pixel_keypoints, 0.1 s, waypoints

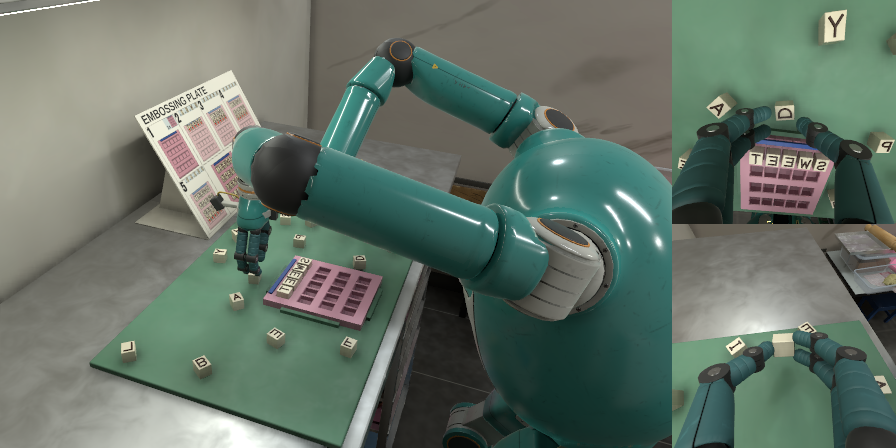R 42 -36 1171, 30 14 94, 91 25 -33, 19, tips 0 -19 145, 12 17 147, -12 17 146. L -153 71 996, -6 86 51, 24 -48 84, 27, tips 0 23 146, 12 -22 147, -12 -22 147. Base. Camera 635, 6 -86 -51

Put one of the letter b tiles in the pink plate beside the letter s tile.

R507470494513474495523477501t500511496i500493498m500493498 L419471499423545496415562501t500499500i500500499m500500500 B500500500
